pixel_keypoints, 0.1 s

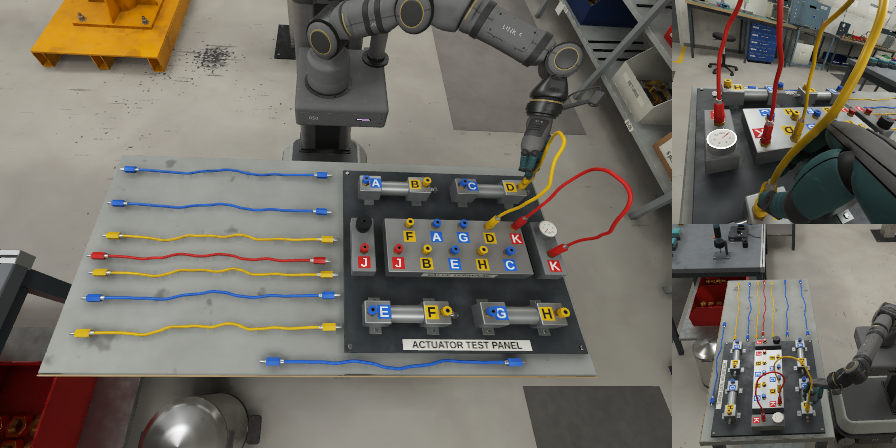R 438 -117 696, 31 71 64, -70 62 -35, 10, tips 13 24 104, 13 55 105, 5 37 62. Base. Camera 1482, 5 -44 -89

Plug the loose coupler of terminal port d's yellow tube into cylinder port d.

R701347497697416496693425500t499505500i500495500m500500500 B500500500
